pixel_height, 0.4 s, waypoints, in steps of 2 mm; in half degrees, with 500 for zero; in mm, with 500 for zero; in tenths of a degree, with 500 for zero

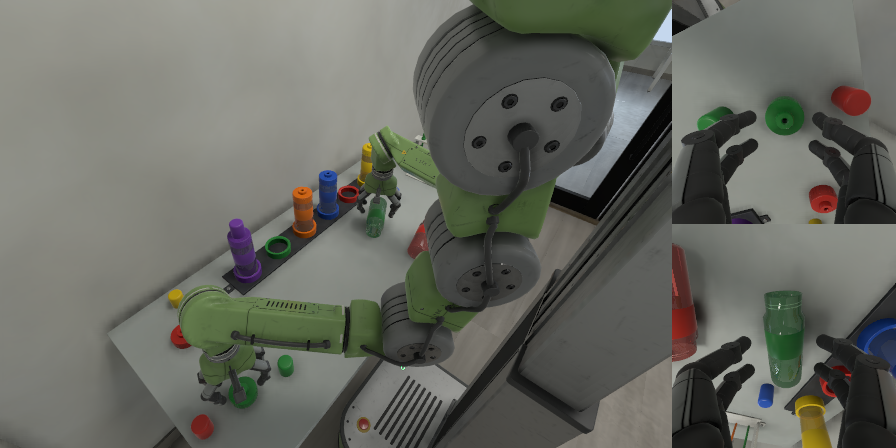R 147 676 795, 4 98 17, -98 0 21, 72, tips 18 -44 147, 18 44 147, -18 44 147, -18 -44 147. L -182 695 267, 0 100 0, -89 0 -46, 62, tips 19 39 146, 18 -39 146, -18 -39 146, -18 39 146. Base. Camera 1507, 2 69 73, 100 -2 0

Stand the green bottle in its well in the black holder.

R375217393500499501499t500499499i500500500m500500500r500500500 L242389385500500500501t500500500i500500500m500499500r500500500 B500500500
